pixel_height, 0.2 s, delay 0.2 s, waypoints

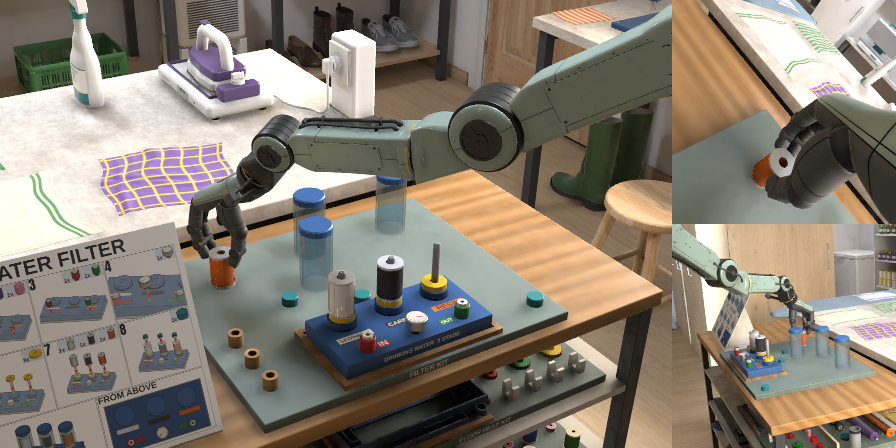R -189 846 1394, 0 100 0, -79 0 62, 38, tips 20 28 148, 30 85 150, 8 87 149, -13 48 79. Base. Camera 927, 0 49 87, 100 0 0

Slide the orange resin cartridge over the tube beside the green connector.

R221252080500501500499t500498500i501495500m500495500r500501502 B500500500
